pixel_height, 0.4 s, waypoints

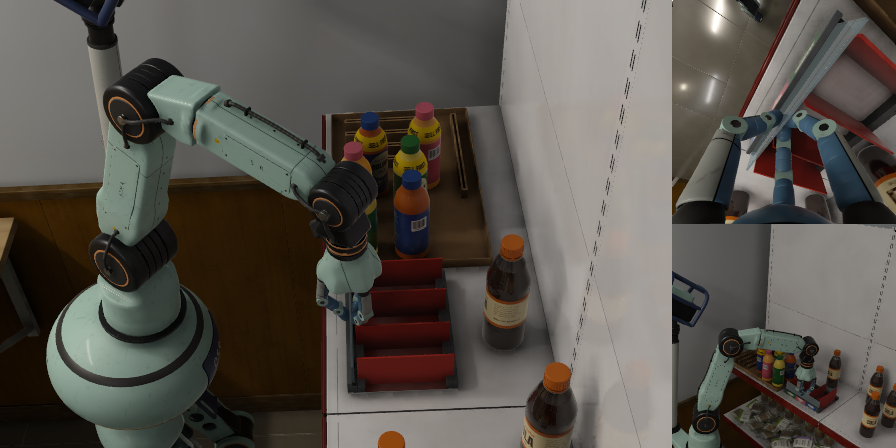R -37 1138 949, 1 100 1, 100 -1 3, 0, tips 0 -10 145, 4 3 146, -6 3 145. Base. Camera 1199, -4 70 71, 100 6 0

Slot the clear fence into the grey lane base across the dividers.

R352311061500500500530t500524484i472482472m529484474 B500500500
